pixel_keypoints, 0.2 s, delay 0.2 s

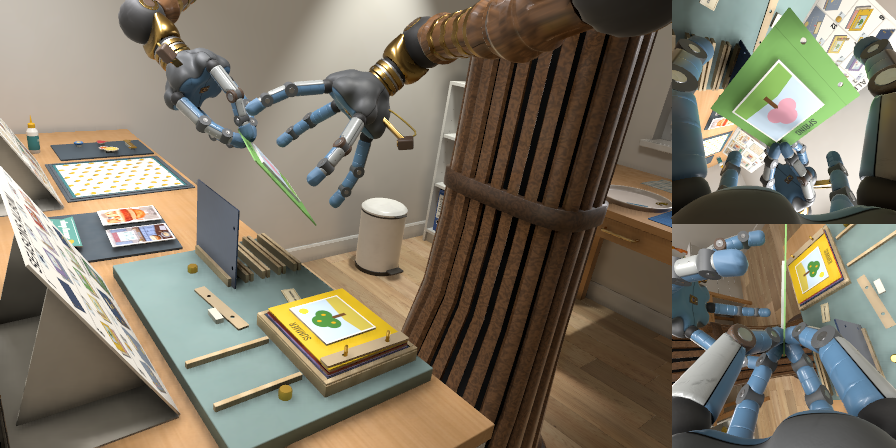R -163 -155 914, 66 75 -9, -47 50 73, 2, tips 0 -10 178, 11 1 179, 0 11 178, -10 0 178. L -62 -115 880, -75 66 4, 30 39 -87, 195, tips 0 109 179, 109 0 179, 0 -109 179, -110 0 178. Base. Camera 531, 10 -92 -38

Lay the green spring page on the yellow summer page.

R364292500408362502405371498t500522485i467496476m499469477r533500475 L500346502462449508434390498t500494501i491500503m500508503r509500503 B500500500
